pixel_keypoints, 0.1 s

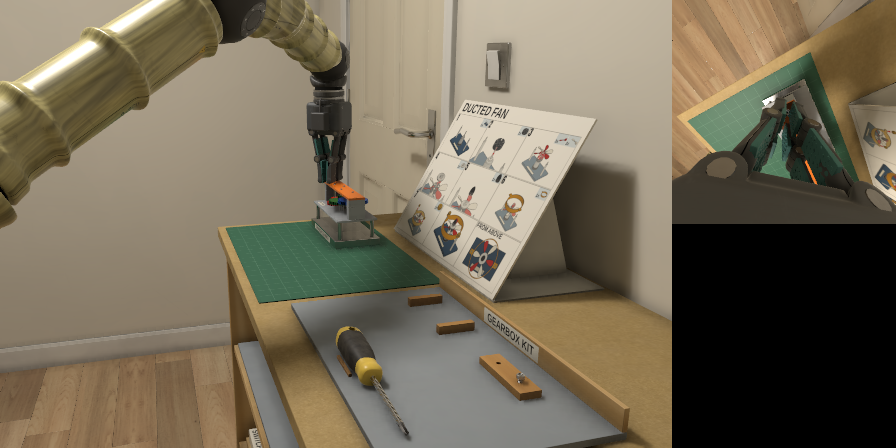R -12 -106 1370, 2 97 25, 88 11 -47, 7. Base. Camera 360, -1 -97 -25

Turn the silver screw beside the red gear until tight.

R491336502489421502495423501 B500500500
